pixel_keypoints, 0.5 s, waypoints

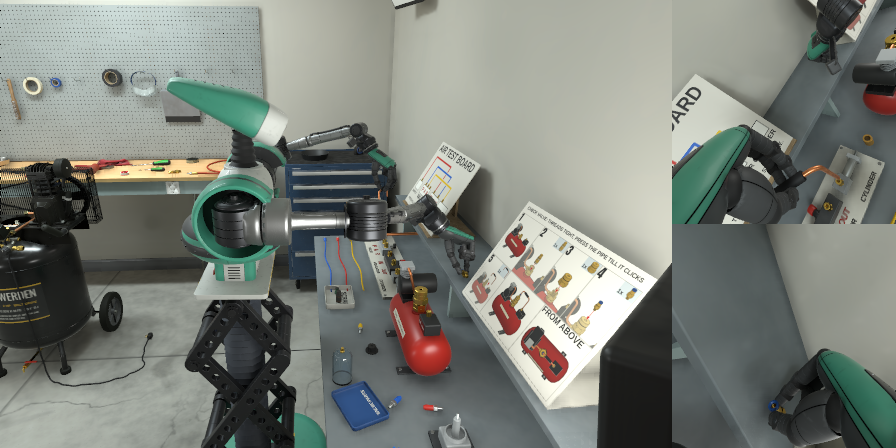R 377 134 1277, 14 98 -12, 96 -10 27, 1, tips 16 35 125, 16 57 127, 6 45 65, -10 42 58, -22 41 52. L 169 -132 1543, 0 93 37, -89 -16 42, 8, tips 15 -35 124, 24 -58 125, 6 -58 125, -10 -43 56, -22 -42 51. Base. Camera 818, 0 -93 -37

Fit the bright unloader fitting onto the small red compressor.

R618510502621570502629569503t500499500i500501500m500500499r500501499l501500499 L547395500543443499548445501t501487495i499506497m500506498r500500500l500500500 B500500500
